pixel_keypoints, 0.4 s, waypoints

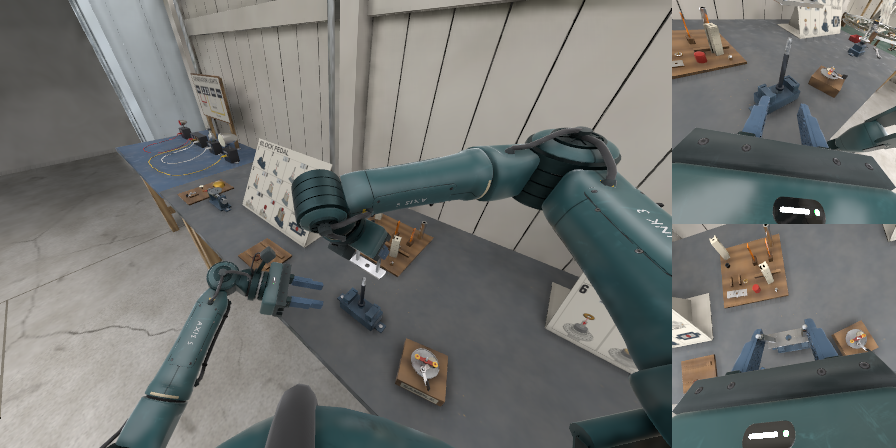R 66 43 448, 42 34 84, 75 40 -53, 56. L -44 167 530, 94 24 24, 4 62 -78, 40. Base. Camera 548, 0 -80 -60

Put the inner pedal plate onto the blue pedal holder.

R501523562512535541537558556 L430591499480621500481588500 B500500500
